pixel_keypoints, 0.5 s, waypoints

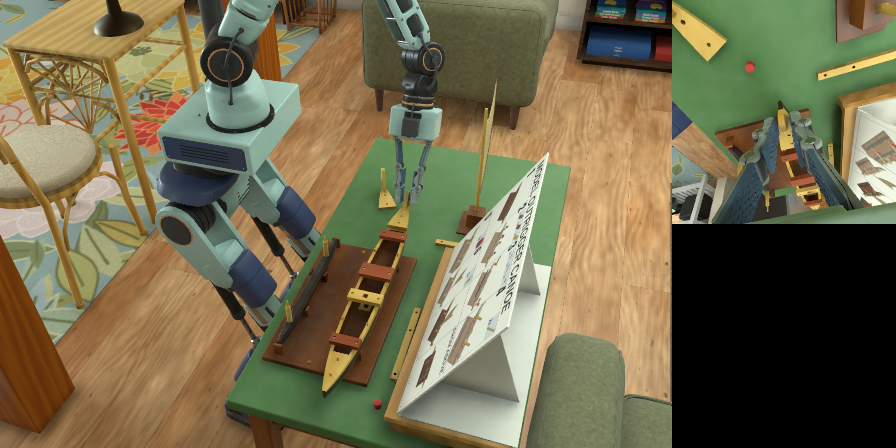R 150 -64 1449, -8 95 29, 94 17 -30, 18. Base. Camera 1001, -6 -77 -64

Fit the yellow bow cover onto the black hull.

R576346498 B500500500
